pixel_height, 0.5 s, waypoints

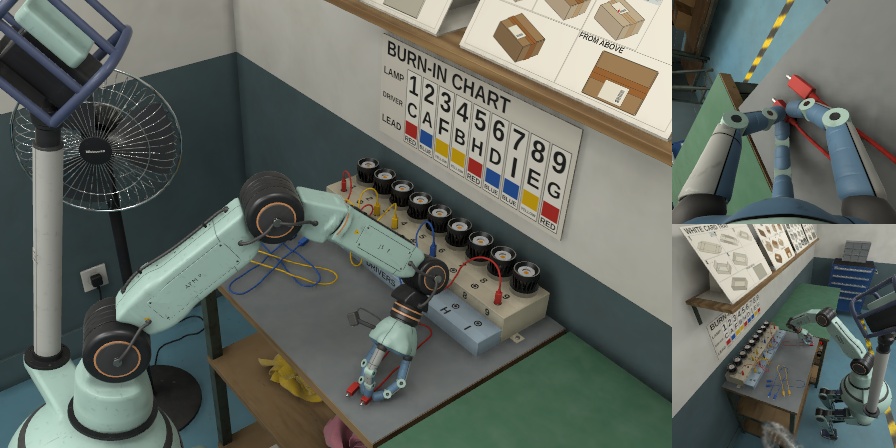R 69 1145 1072, -42 73 -54, 44 68 58, 6, tips 0 -7 144, 12 4 145, -12 4 145. Base. Camera 1161, 0 57 82, 100 0 0

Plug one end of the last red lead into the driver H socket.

R373371048511507484497t500511493i477491485m523491485 B500500500
